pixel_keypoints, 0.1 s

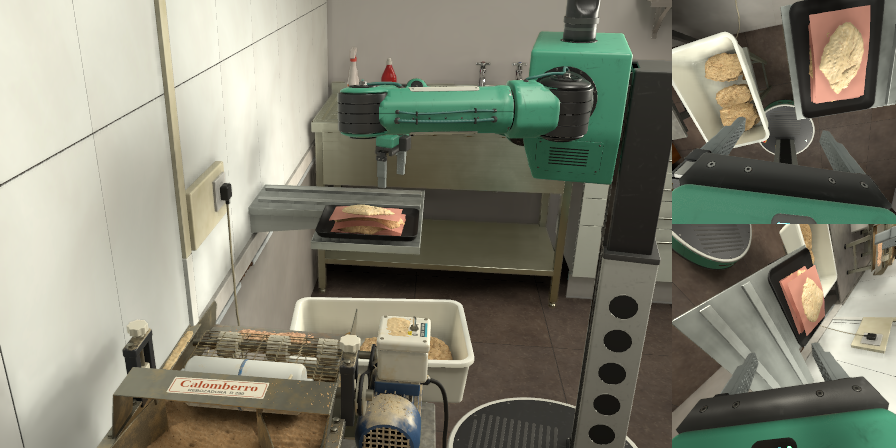R 195 -253 2204, -34 89 -29, -34 -41 -85, 80. L 147 -126 1795, 0 92 39, 48 -35 81, 110. Base. Camera 1680, -1 -92 -39

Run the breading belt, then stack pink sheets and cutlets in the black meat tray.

done
